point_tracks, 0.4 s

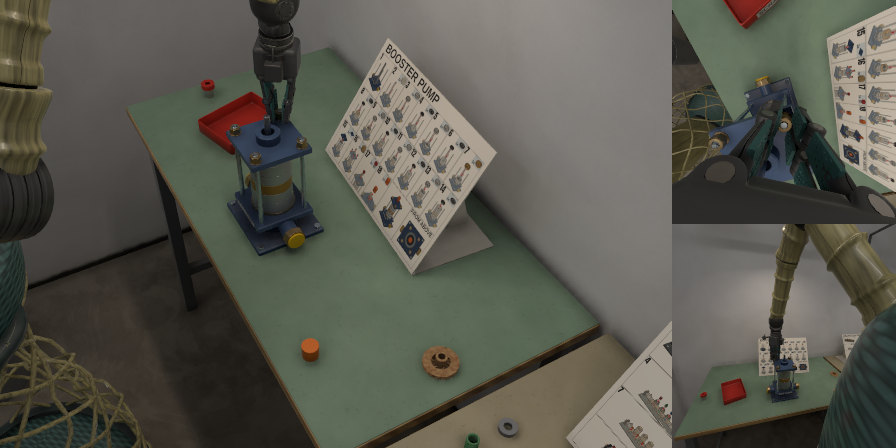R -110 -226 1439, -1 70 72, 99 10 -7, 16. Base. Camera 1112, 0 -70 -71
0: (276.1, 54.4, 1.353)
1: (269.8, 106.6, 1.440)
2: (287.7, 108.1, 1.438)
base: (0.000, 0.000, 0.000)

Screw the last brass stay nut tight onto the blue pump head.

0: (275.6, 53.6, 1.352)
1: (271.6, 103.8, 1.444)
2: (286.0, 109.4, 1.432)
